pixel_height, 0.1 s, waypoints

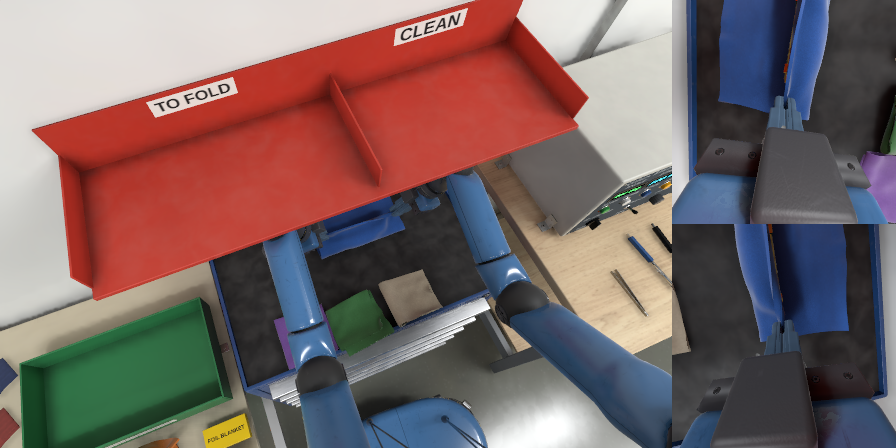R 141 933 499, -47 88 -2, -34 -16 93, 4. L -57 932 426, 36 89 28, 32 17 -93, 4. Base. Camera 991, -2 90 44, 100 2 0

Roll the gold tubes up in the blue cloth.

R395208056498501497499 L320233056498499501499 B500500500
